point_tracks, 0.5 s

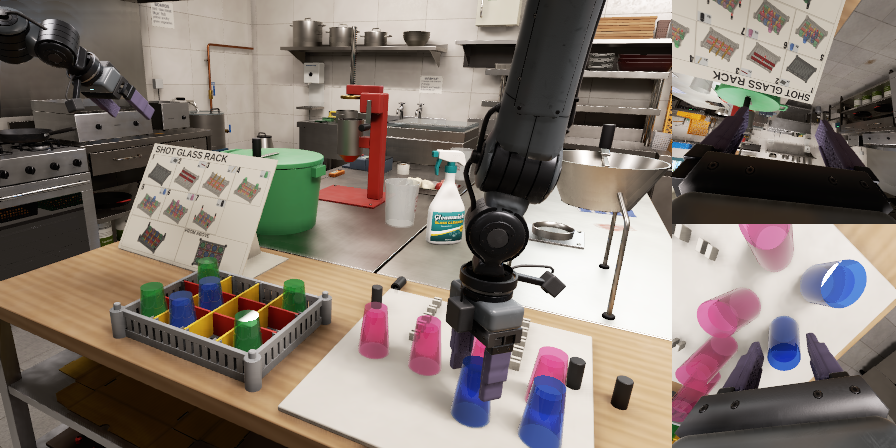R 189 203 624, -2 95 31, 30 30 -91, 61. L -477 -263 1066, 28 40 87, -92 -14 36, 94. Base. Camera 1307, 3 -95 -31
0: (484.8, 292.9, 0.587)
1: (457.8, 356.1, 0.661)
2: (491.9, 391.7, 0.588)
10: (90.8, 74.4, 0.962)
11: (110.9, 108.6, 1.087)
12: (148.3, 111.0, 1.046)
base: (0.000, 0.000, 0.000)

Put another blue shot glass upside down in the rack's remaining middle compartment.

0: (484.8, 292.9, 0.587)
1: (464.1, 362.7, 0.646)
2: (484.3, 383.8, 0.602)
10: (90.8, 74.3, 0.961)
11: (110.9, 108.5, 1.087)
12: (148.3, 110.9, 1.046)
